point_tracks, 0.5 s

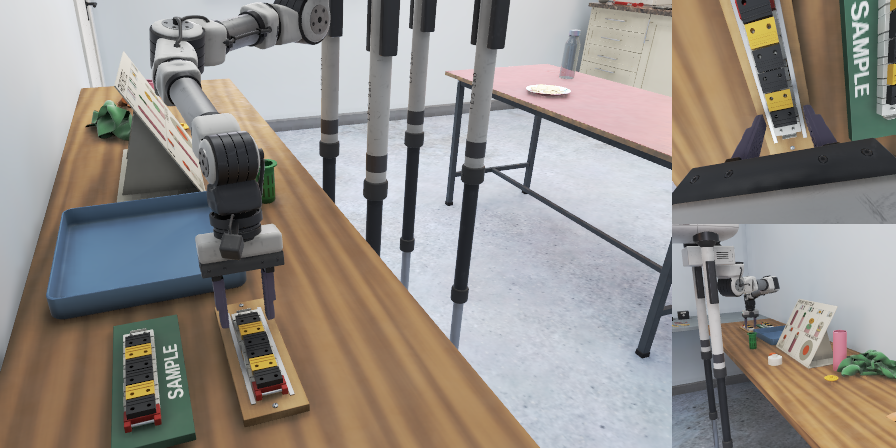R -126 127 784, 5 95 31, -95 15 -29, 53. Base. Camera 501, 0 -90 -44
0: (237.1, 232.8, 0.746)
1: (271.4, 307.7, 0.794)
2: (220.1, 317.6, 0.773)
base: (0.000, 0.000, 0.000)

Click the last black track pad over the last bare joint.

0: (234.7, 201.3, 0.725)
1: (270.0, 280.1, 0.773)
2: (217.2, 289.5, 0.752)
